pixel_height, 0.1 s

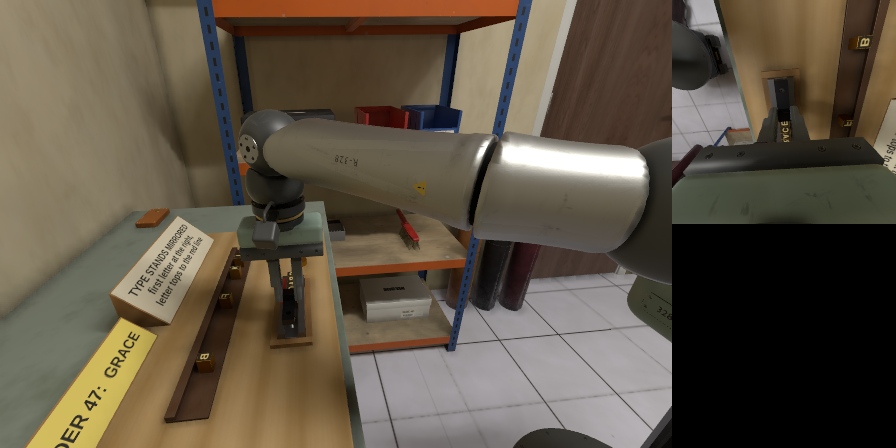R -78 298 371, 0 100 -1, -99 0 -10, 17. Camera 376, -1 44 90, 100 2 0

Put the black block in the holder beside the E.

R289287075500500500491
